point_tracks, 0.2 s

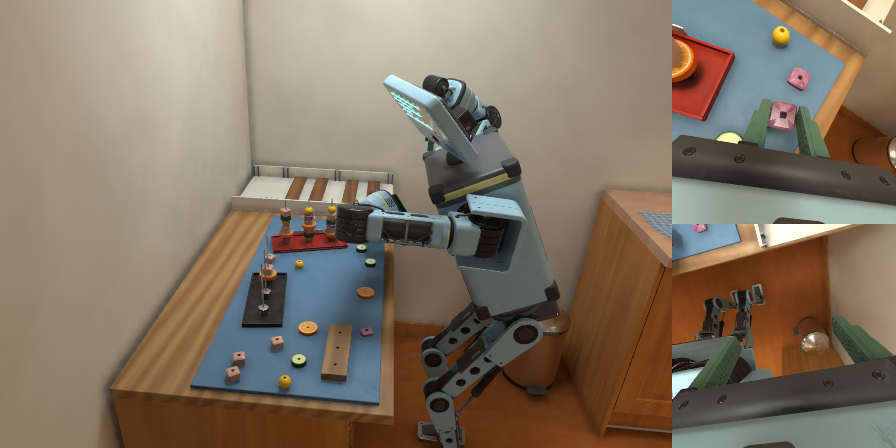R 348 -303 1895, -3 89 45, 9 -44 89, 110. L 131 18 1795, -23 33 92, 95 -12 28, 31. Base. Camera 1761, 2 -89 -45
0: (431.8, 109.7, 1.841)
1: (429.6, 147.1, 1.837)
2: (427.0, 136.6, 1.953)
10: (382.8, 216.8, 1.685)
11: (378.9, 227.4, 1.802)
12: (365.5, 229.1, 1.788)
base: (0.000, 0.000, 0.000)

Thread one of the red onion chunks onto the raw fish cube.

0: (431.7, 109.7, 1.841)
1: (429.4, 147.1, 1.837)
2: (426.9, 136.6, 1.953)
10: (376.4, 215.0, 1.650)
11: (369.1, 226.0, 1.765)
12: (356.9, 228.5, 1.747)
